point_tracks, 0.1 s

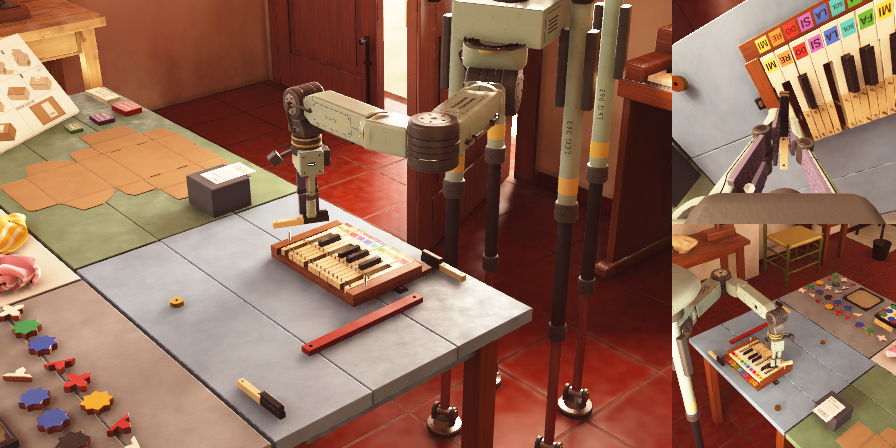R -57 -35 2087, 3 89 45, 25 43 -87, 10. Base. Camera 999, -3 -89 -45
0: (306.5, 155.9, 2.034)
1: (307.5, 203.9, 2.101)
2: (310.6, 209.6, 2.074)
base: (0.000, 0.000, 0.000)

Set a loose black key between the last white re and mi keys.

0: (311.9, 160.4, 2.024)
1: (311.7, 209.7, 2.086)
2: (316.6, 212.9, 2.071)
